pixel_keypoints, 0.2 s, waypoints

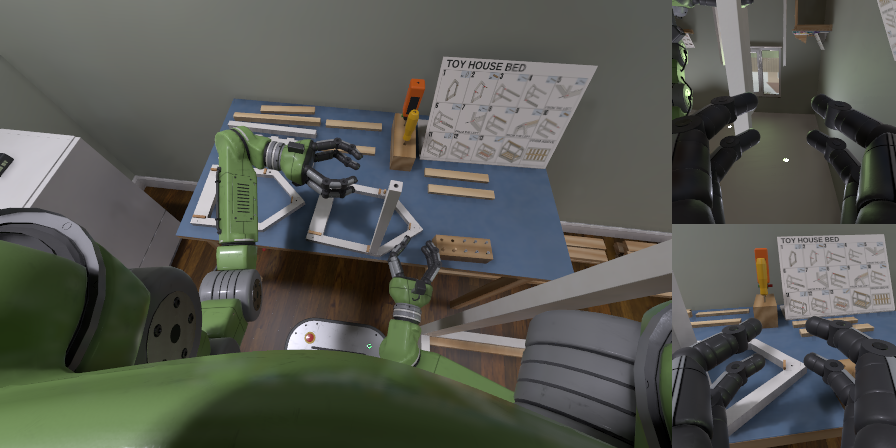R 197 54 662, 24 -88 42, 97 22 -9, 36, tips 18 -26 146, 18 26 146, -18 26 146, -18 -26 147. L 34 -109 566, 98 22 -3, 21 -89 41, 45, tips 18 30 147, 18 -30 147, -18 -30 146, -18 30 147. Base. Camera 736, 0 -44 -90

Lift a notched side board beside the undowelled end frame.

R572603501565526501590535500t500500500i500501500m500500500r500500500 L437376581490385623483420623t500503500i500496500m500496500r500504500 B499500500
